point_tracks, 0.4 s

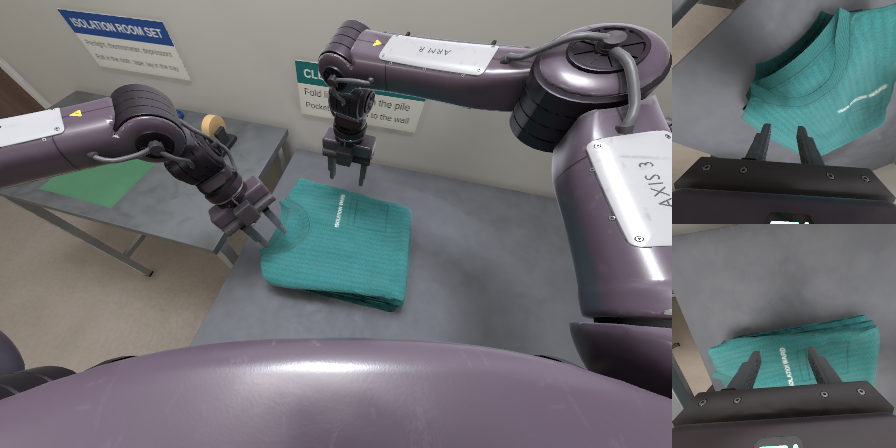R 29 -121 617, 0 54 84, 95 27 -17, 66. L -137 23 519, 41 61 68, 76 -64 12, 36. Base. Head 0 57. Camera 601, 0 -54 -84
0: (348.5, 136.3, 0.516)
1: (330.2, 171.8, 0.624)
2: (362.4, 179.6, 0.610)
10: (232.5, 195.5, 0.437)
11: (281.6, 225.3, 0.522)
12: (261.0, 242.2, 0.516)
base: (0.000, 0.000, 0.000)
head: (-0.002, 0.999)

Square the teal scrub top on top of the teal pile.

0: (348.6, 136.3, 0.516)
1: (330.2, 171.8, 0.624)
2: (362.4, 179.7, 0.610)
10: (221.8, 195.1, 0.454)
11: (274.0, 222.6, 0.534)
12: (256.6, 242.5, 0.519)
